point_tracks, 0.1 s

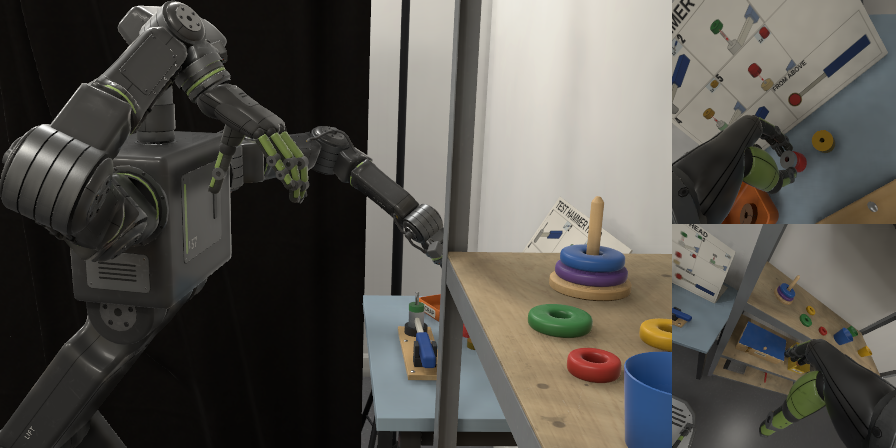R -104 -48 1021, -1 97 25, 97 7 -22, 96, tips 15 -12 123, 21 106 124, 4 106 125, -13 107 122, -28 104 102. L 281 194 1625, -1 97 25, -100 -2 4, 22, tips 14 -27 124, 24 -63 126, 7 -64 125, -10 -41 63, -21 -40 57. Base. Camera 636, 1 -97 -25
0: (254.8, 95.0, 0.991)
1: (214.8, 184.1, 1.034)
2: (298.3, 189.5, 1.008)
3: (0.015, -0.012, 0.123)
4: (0.021, 0.106, 0.124)
5: (0.004, 0.106, 0.125)
6: (-0.013, 0.107, 0.122)
7: (-0.028, 0.104, 0.102)
10: (471.9, 260.6, 1.595)
11: (458.9, 314.9, 1.626)
12: (478.9, 315.4, 1.625)
13: (0.014, -0.027, 0.124)
14: (0.024, -0.063, 0.126)
15: (0.007, -0.064, 0.125)
16: (-0.010, -0.041, 0.063)
17: (-0.021, -0.040, 0.057)
base: (0.000, 0.000, 0.000)

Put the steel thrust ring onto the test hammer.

0: (254.5, 94.9, 0.991)
1: (214.5, 184.0, 1.034)
2: (298.0, 189.3, 1.008)
10: (472.8, 245.7, 1.588)
11: (463.2, 300.7, 1.619)
12: (476.3, 301.0, 1.618)
13: (0.016, -0.037, 0.122)
14: (0.023, -0.057, 0.124)
15: (0.007, -0.061, 0.124)
16: (-0.010, -0.041, 0.061)
17: (-0.021, -0.040, 0.055)
